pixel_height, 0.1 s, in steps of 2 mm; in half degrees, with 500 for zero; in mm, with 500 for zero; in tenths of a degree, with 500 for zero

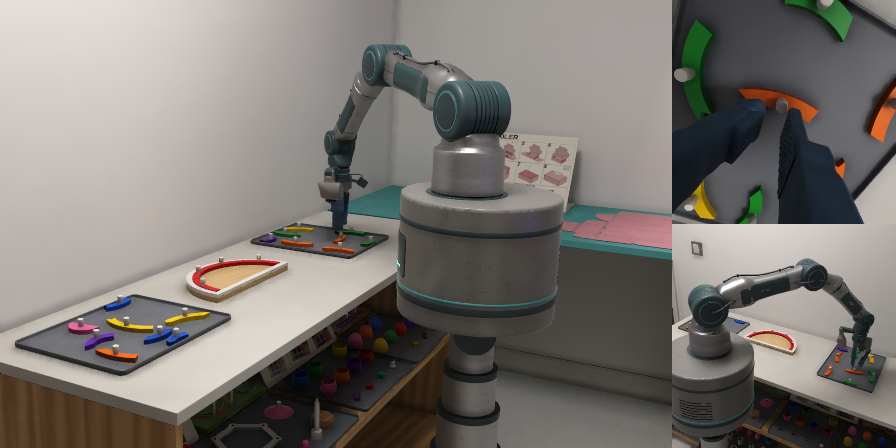R 16 515 2208, 0 100 -1, -32 0 -95, 18. Base. Camera 1332, 0 23 97, 100 -2 0

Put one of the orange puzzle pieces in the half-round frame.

R337228402500501500500 B500500500
